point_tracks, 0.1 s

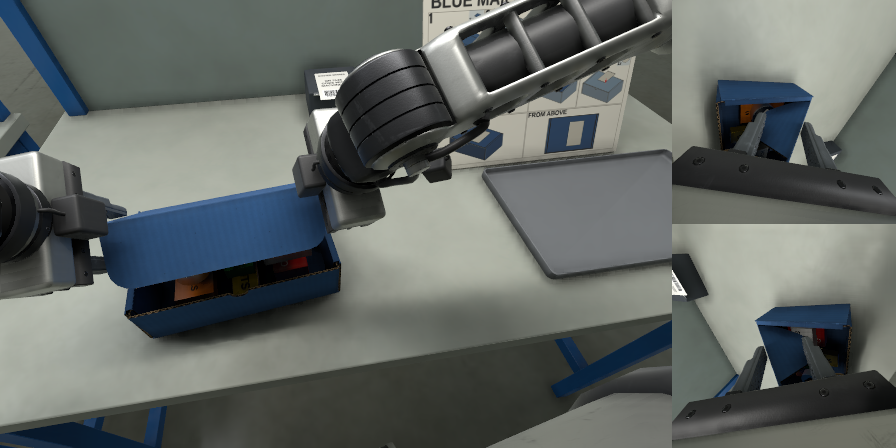R -21 -33 417, -28 19 94, 23 96 -13, 50. L -250 16 376, 0 14 99, -22 -97 14, 50. Base. Head -18 50. Camera 436, 0 -64 -77
0: (348.8, 161.3, 0.304)
1: (312.1, 170.2, 0.421)
2: (324.8, 223.4, 0.412)
10: (11.8, 221.5, 0.257)
11: (110.4, 207.2, 0.381)
12: (118.4, 267.2, 0.371)
base: (0.000, 0.000, 0.000)
head: (-0.316, 0.871)

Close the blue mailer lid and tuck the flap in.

0: (362.2, 181.4, 0.311)
1: (316.6, 186.2, 0.425)
2: (328.9, 238.7, 0.416)
10: (0.6, 250.2, 0.259)
11: (109.7, 225.4, 0.382)
12: (118.1, 284.9, 0.373)
